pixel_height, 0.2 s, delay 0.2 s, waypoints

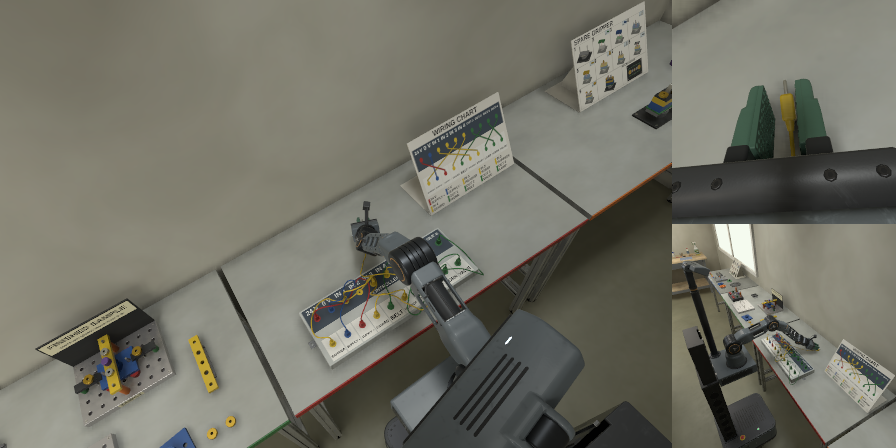R -65 1244 892, -11 52 84, 99 -1 14, 21. Base. Camera 1287, -11 81 58, 99 13 0

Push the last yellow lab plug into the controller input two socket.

R363225022500499500500 B499500500
